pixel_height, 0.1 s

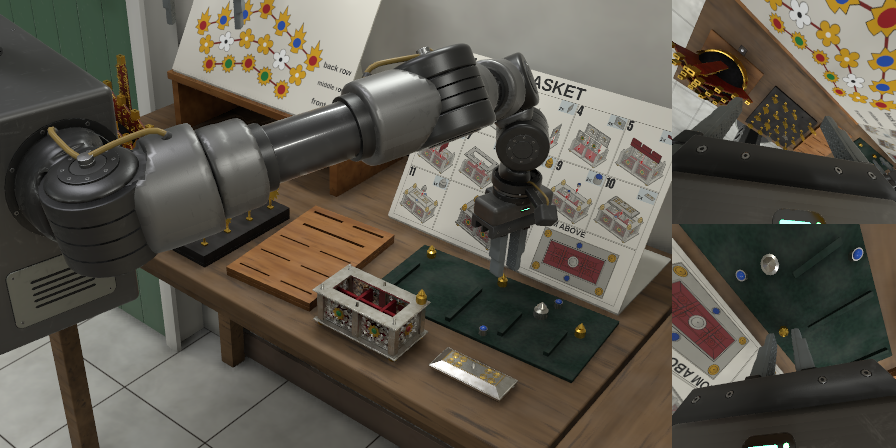R 256 743 1098, 0 100 0, -85 0 -53, 22. L -221 501 1483, 0 100 0, 98 0 -20, 110. Base. Camera 788, 0 52 85, 100 -1 0

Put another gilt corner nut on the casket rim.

R504264042 L204018287 B500500500
